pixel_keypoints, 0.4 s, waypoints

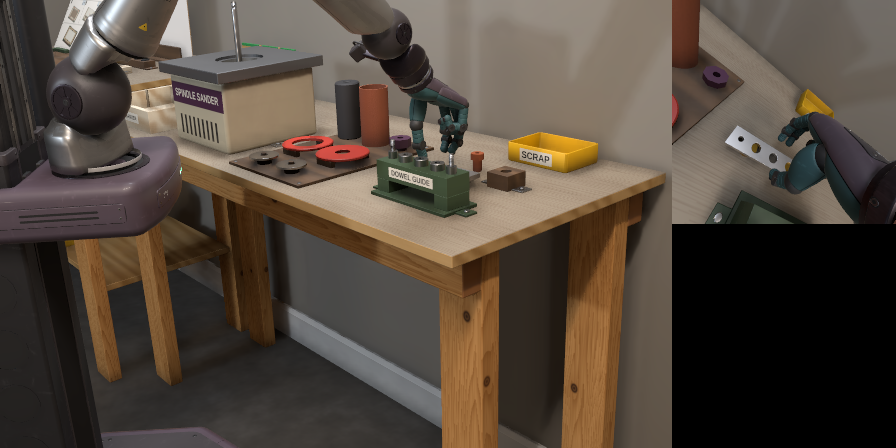R 168 -126 1381, 6 94 34, 78 -26 57, 44, tips 15 17 124, 24 76 125, 6 77 125, -10 40 66, -21 39 59. Base. Camera 421, -6 -94 -34

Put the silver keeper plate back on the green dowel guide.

R597296504583408503612395505t500500500m500500500r500501499l500500500 B500500500
